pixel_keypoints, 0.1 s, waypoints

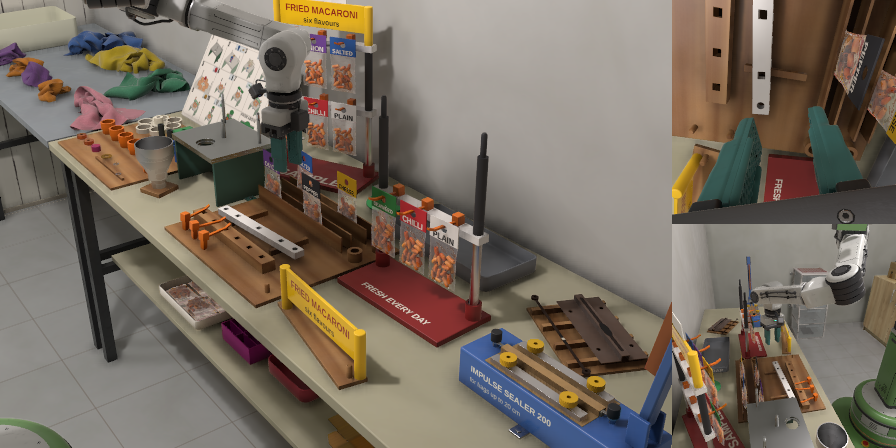R -98 -127 1729, 2 89 46, 57 -38 72, 38. Base. Camera 882, -2 -89 -46

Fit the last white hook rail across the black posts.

R439337511433426512452412510 B500501500
